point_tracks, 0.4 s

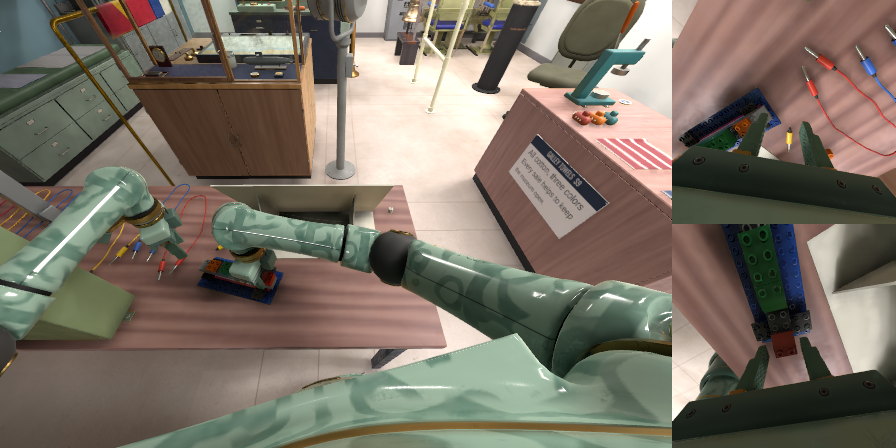R -181 129 571, 0 61 79, 25 -77 59, 44. L -413 60 589, 0 62 78, -54 -66 53, 45. Base. Camera 613, 0 -62 -79
0: (249.9, 249.5, 0.476)
1: (258.2, 285.6, 0.552)
2: (269.2, 262.8, 0.590)
10: (148.4, 216.4, 0.496)
11: (176.2, 237.5, 0.606)
12: (180.3, 254.9, 0.572)
base: (0.000, 0.000, 0.000)

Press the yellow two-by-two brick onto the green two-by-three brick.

0: (248.8, 227.9, 0.409)
1: (257.8, 273.8, 0.483)
2: (271.2, 247.2, 0.524)
10: (156.6, 216.1, 0.545)
11: (180.9, 235.5, 0.656)
12: (185.0, 251.5, 0.622)
